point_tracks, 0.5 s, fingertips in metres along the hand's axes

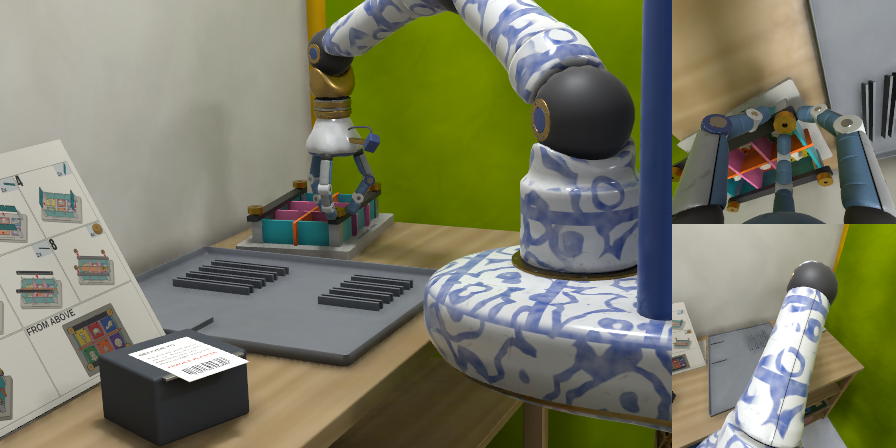R 1 -27 1823, 4 97 23, -98 8 -18, 35, tips 0 -26 147, 22 13 146, -22 13 147. Base. Camera 1286, -4 -97 -24
0: (332.9, 133.3, 1.795)
1: (352.0, 205.1, 1.828)
2: (318.9, 207.7, 1.818)
3 thumb: (0.000, -0.026, 0.147)
4 index: (0.022, 0.013, 0.146)
5 middle: (-0.022, 0.013, 0.147)
base: (0.000, 0.000, 0.000)

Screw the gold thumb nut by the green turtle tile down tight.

0: (333.5, 133.6, 1.796)
1: (341.0, 202.9, 1.849)
2: (331.0, 210.4, 1.798)
4 index: (0.022, 0.012, 0.146)
5 middle: (-0.023, 0.012, 0.146)
